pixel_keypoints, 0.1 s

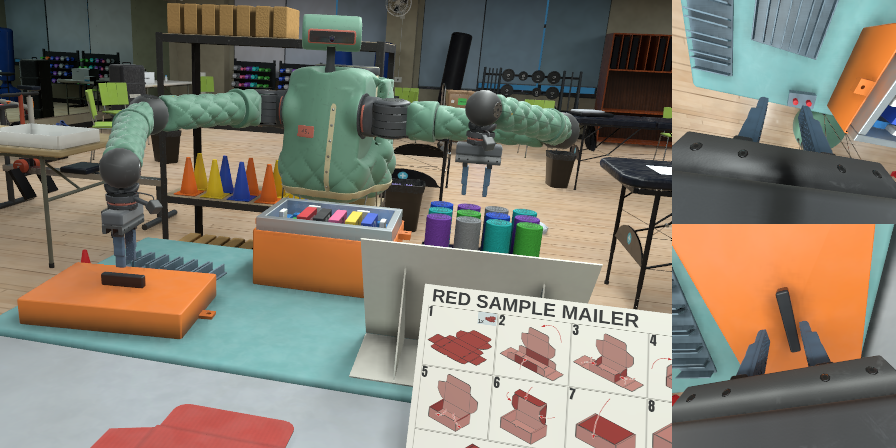R -478 78 1347, -4 96 28, -12 27 -95, 40. L 354 -85 1514, -4 96 27, -97 -10 20, 40. Camera 586, 5 -96 -27

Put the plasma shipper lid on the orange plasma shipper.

R285477497294546496281559496 L641380500
